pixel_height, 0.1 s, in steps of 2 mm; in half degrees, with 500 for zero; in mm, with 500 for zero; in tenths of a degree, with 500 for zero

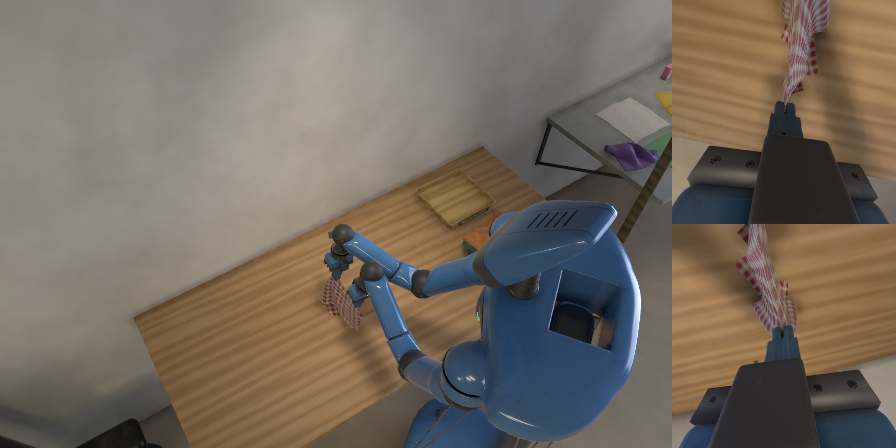R -55 1728 1196, -13 99 -6, -86 -15 -50, 2. L 18 1728 1078, -22 97 10, 86 14 49, 2. Base. Camera 2741, -2 77 64, 100 3 0

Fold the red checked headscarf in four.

R335270520496508509498 L355298521496507510498 B500500500
